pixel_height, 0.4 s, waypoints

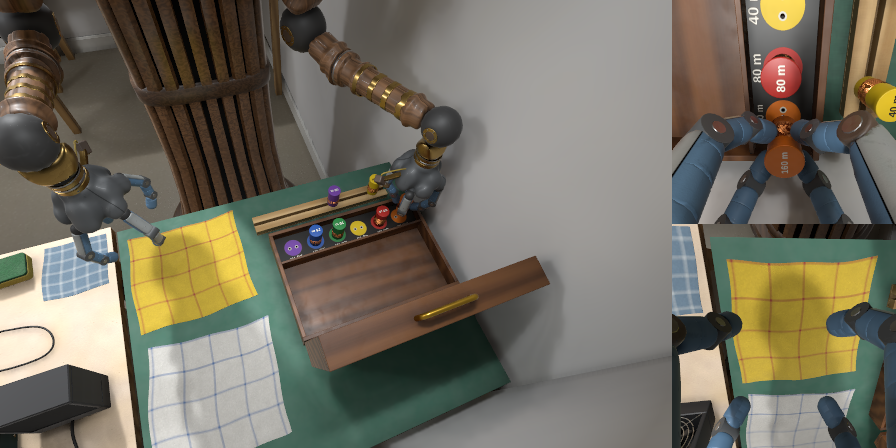R -368 721 371, 13 99 5, 91 -10 -41, 111, tips 0 -65 179, 65 0 179, 0 66 179, -65 0 179. L 262 819 536, -1 100 0, -91 0 41, 25, tips 0 22 178, 22 -1 178, 0 -23 178, -23 0 178. Camera 922, 8 87 49, 100 -9 0

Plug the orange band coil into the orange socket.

R130227201500500500501t500500500i500500500m500500500r500500500 L403203093500504500485t500466476i454502464m500544464r547499462
